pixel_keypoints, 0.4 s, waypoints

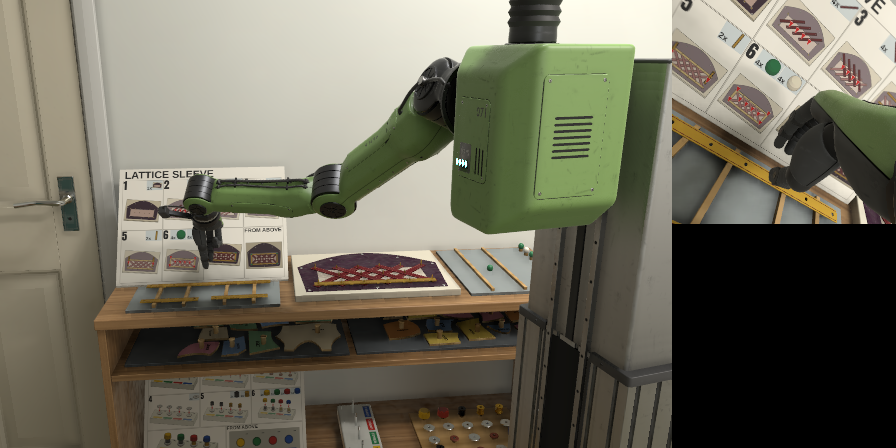R -309 84 1420, 0 93 36, -11 -35 93, 24, tips 15 28 125, 24 66 125, 7 66 125, -10 40 66. Base. Camera 548, 0 -96 -27

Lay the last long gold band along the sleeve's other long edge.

R369516518372591514374580514t500500500i500499500m500499500r500500499 B500500500
